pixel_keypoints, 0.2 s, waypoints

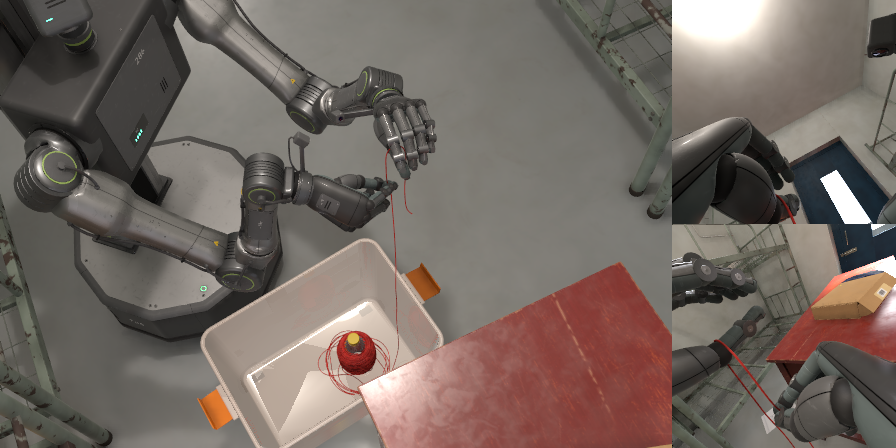R 100 -73 1574, 72 -26 65, 61 68 -40, 0, tips 14 52 148, 20 61 149, 8 53 75, -12 51 67, -26 50 60. L 118 -100 1433, 26 91 -33, 4 33 94, 14, tips 18 -40 148, 25 -71 149, 5 -72 149, -15 -72 145, -33 -75 130. Camera 2321, -9 -45 -89

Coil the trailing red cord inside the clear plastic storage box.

R507465500547435501555448499t508533484i506466482m500499501r500500500l501499500 L550314494567414512569402500t500509500i500491500m500491500r500491500l500492500
